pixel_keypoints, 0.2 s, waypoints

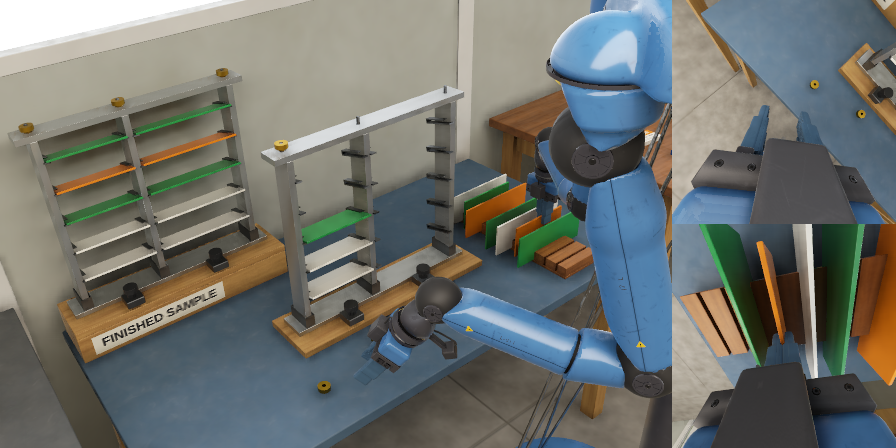R 556 -17 1835, 7 85 52, -58 -39 72, 4. L 56 256 1238, -48 60 63, 30 -56 77, 42. Base. Camera 1074, -7 -85 -52

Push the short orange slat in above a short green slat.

R710421494708482496704479493 L566660500 B500500500
